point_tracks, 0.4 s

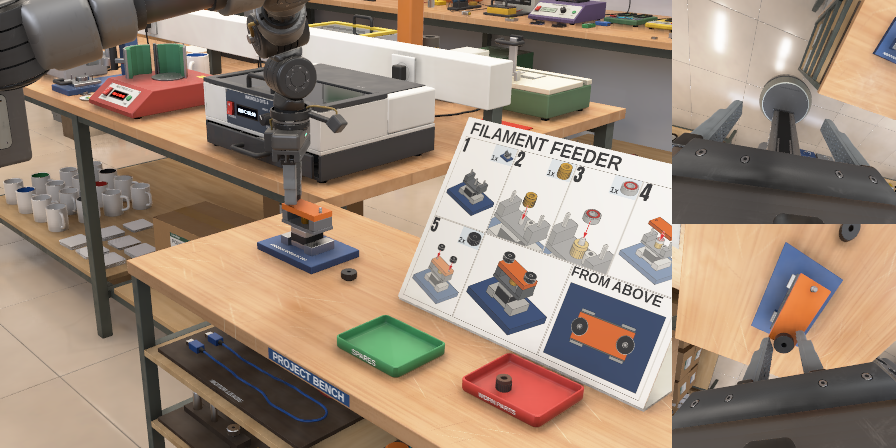R -75 -53 1511, 1 93 36, -14 36 -92, 34. L -458 -296 1505, 1 93 36, 73 24 -64, 110. Base. Camera 596, -1 -93 -36
0: (290.3, 125.5, 1.468)
1: (295.0, 187.4, 1.536)
2: (289.3, 197.5, 1.486)
10: (63.1, -18.3, 1.461)
11: (92.3, 57.4, 1.463)
12: (51.9, 48.8, 1.546)
base: (0.000, 0.000, 0.000)

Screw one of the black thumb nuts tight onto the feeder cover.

0: (290.3, 125.2, 1.468)
1: (293.2, 190.3, 1.520)
2: (291.1, 194.0, 1.502)
10: (63.0, -18.3, 1.461)
11: (92.3, 57.4, 1.463)
12: (51.8, 48.9, 1.546)
